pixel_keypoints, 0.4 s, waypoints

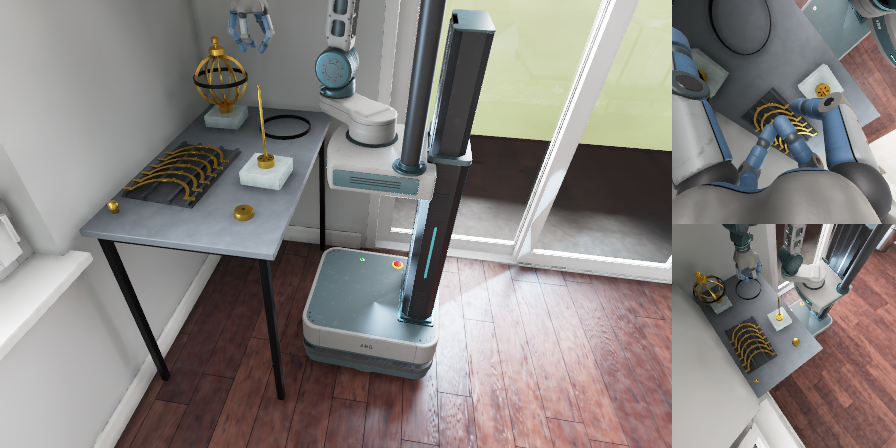R -249 -529 1211, -2 79 62, -20 60 -77, 101, tips 0 -126 136, 27 0 158, 0 -6 144, -27 0 158. Base. Camera 1457, 2 -78 -62

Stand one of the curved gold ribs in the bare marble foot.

R412168500422228496410242505t500500500i500500500m500484483r500500500
